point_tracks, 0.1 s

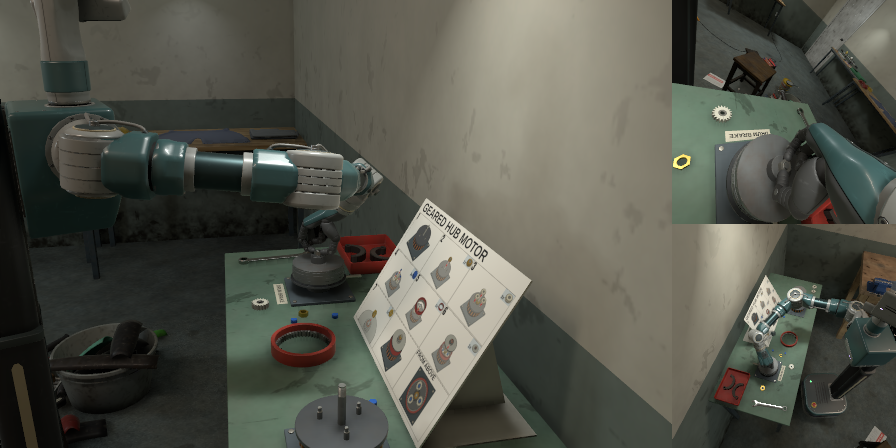R -41 75 1333, 0 95 31, -86 -16 49, 5, tips 17 33 106, 18 61 107, 7 44 64, -10 41 57, -22 41 52. Base. Camera 585, 1 -95 -32
0: (317.1, 206.0, 1.296)
1: (322.1, 255.8, 1.327)
2: (313.3, 253.9, 1.339)
3: (0.017, 0.033, 0.106)
4: (0.018, 0.061, 0.107)
5: (0.007, 0.044, 0.064)
6: (-0.010, 0.041, 0.057)
7: (-0.022, 0.041, 0.052)
base: (0.000, 0.000, 0.000)

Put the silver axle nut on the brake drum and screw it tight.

0: (317.6, 206.5, 1.293)
1: (320.2, 256.6, 1.323)
2: (315.8, 254.0, 1.339)
3: (0.018, 0.038, 0.103)
4: (0.019, 0.054, 0.104)
5: (0.007, 0.045, 0.064)
6: (-0.011, 0.042, 0.057)
7: (-0.021, 0.041, 0.052)
